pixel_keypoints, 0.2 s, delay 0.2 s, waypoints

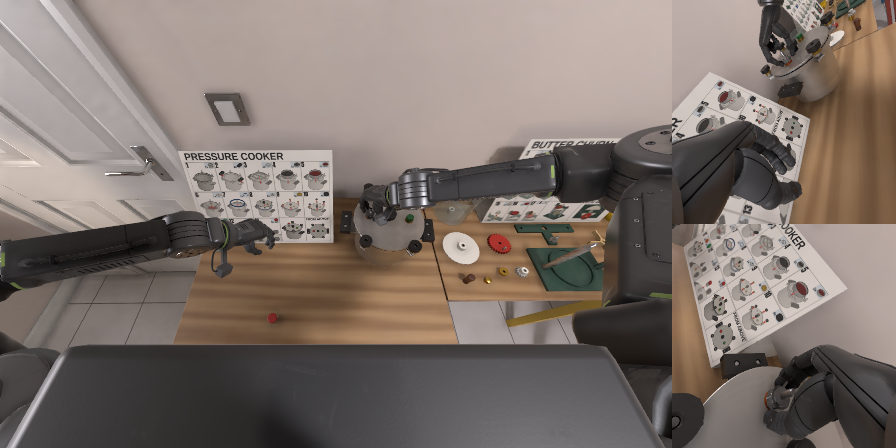R 97 -30 628, 2 54 84, -56 -69 46, 26, tips 13 20 104, 20 59 105, 5 57 105, -9 35 47, -18 35 43. L -187 62 579, 1 53 85, -71 60 -37, 16, tips 13 -25 105, 20 -54 106, 6 -54 106, -8 -33 56, -18 -33 50. Base. Head 0 58. Camera 678, 0 -53 -85

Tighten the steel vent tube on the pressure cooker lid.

R540438497541488502525475495t499498499i500501500m501503500r500499506l501498503 L412497500421542498434526503i500500500m500499500r500500499l500500500 B500500500 E501499
